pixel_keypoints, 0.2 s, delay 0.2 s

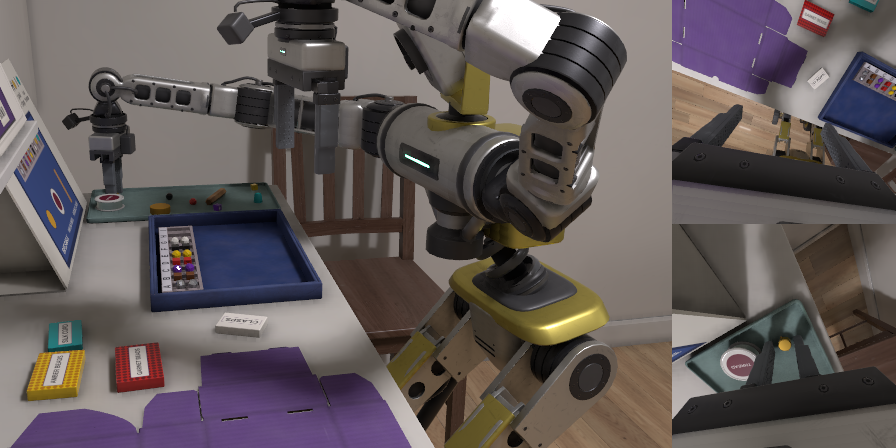R -444 -69 1497, -2 94 33, 4 -33 94, 28. L -36 -83 829, -2 94 33, -40 -31 86, 110. Base. Camera 456, 2 -94 -33

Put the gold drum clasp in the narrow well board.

R274360500277450509281446492 L468222500 B500500500
